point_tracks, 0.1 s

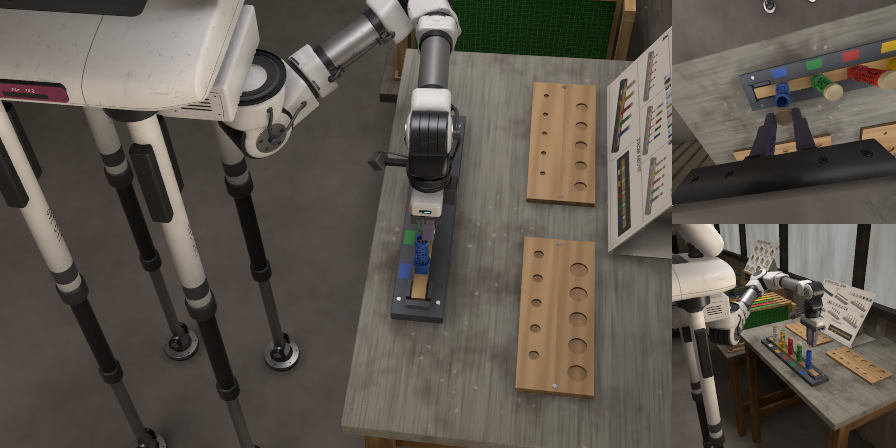R 153 3 1672, 7 62 78, 15 -78 60, 23. Base. Camera 2352, -7 -62 -78
0: (427.9, 177.6, 1.578)
1: (426.4, 235.2, 1.659)
2: (429.0, 215.0, 1.685)
base: (0.000, 0.000, 0.000)

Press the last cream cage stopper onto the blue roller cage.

0: (427.6, 177.7, 1.579)
1: (426.2, 232.9, 1.663)
2: (428.2, 217.4, 1.683)
